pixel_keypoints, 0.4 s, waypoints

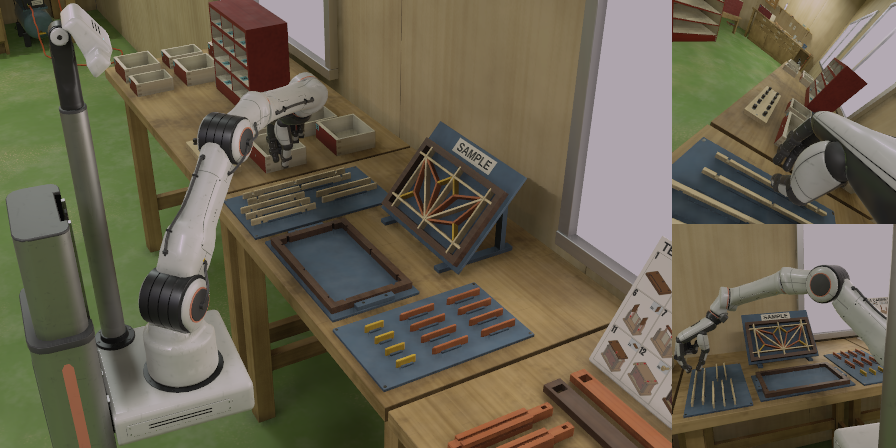R -149 -182 2516, -1 82 57, -41 -52 75, 13, tips 22 48 176, 34 83 178, 9 83 178, -14 57 94, -31 55 85. Base. Camera 1233, -2 -86 -51

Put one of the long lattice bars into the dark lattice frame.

R444352511446411513443404510t500502500i500501500m500501500r500500500l501500500 B500500500
